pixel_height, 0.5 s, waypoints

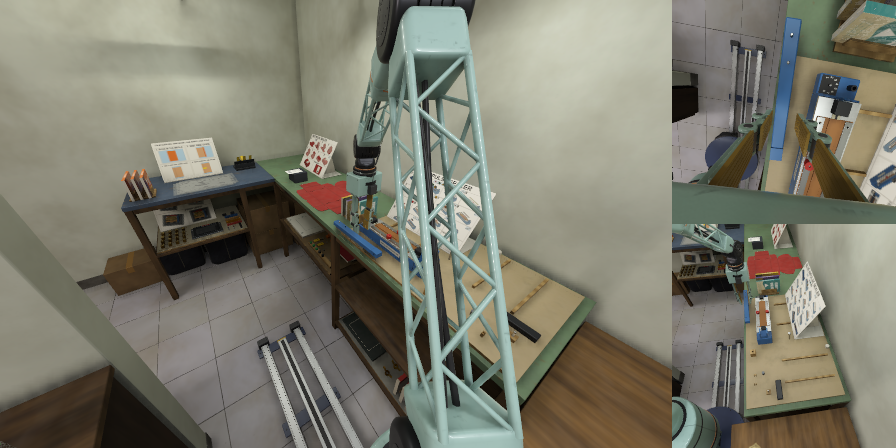R 112 531 841, 1 100 -1, 83 0 56, 46. Base. Camera 648, 0 53 85, 100 0 0

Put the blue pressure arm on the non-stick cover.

R357228093502500502500 B500500500
